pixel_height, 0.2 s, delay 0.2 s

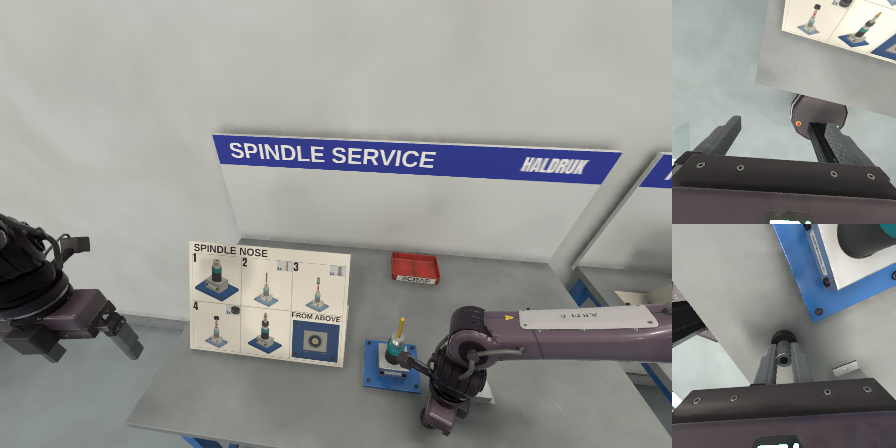R 211 680 212, 0 100 0, 47 0 88, 17. L -372 405 208, 0 100 0, 100 0 3, 110. Base. Camera 718, 0 60 80, 100 0 0

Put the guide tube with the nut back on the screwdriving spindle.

R436399096500491500483 L093350314500500500500
